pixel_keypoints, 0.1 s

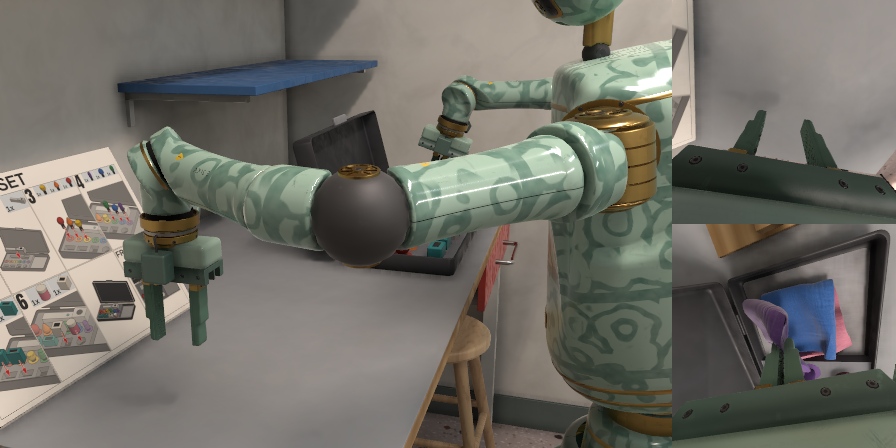R 223 -100 1700, -28 89 36, 91 37 -20, 4. L -196 134 908, 1 97 26, 95 7 -31, 47. Base. Camera 469, -1 -96 -27

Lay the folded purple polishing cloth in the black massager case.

R618372499593439500606446499 L336520500 B500500500
